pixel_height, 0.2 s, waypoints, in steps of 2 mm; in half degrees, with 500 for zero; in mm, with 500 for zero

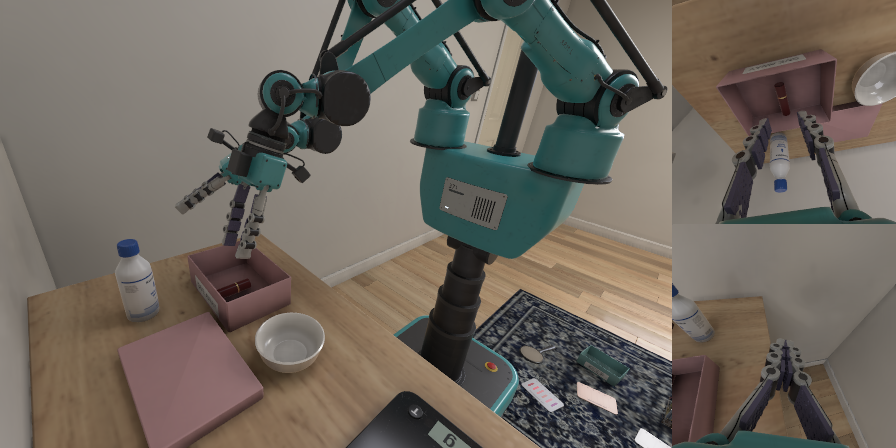R -304 280 634, -74 57 -36, -37 11 92, 0. L -152 279 492, -26 94 -22, 66 0 -75, 42. Camera 1269, 3 43 90, 100 -7 0

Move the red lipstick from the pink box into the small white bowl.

R184204495 L234259477500499500500
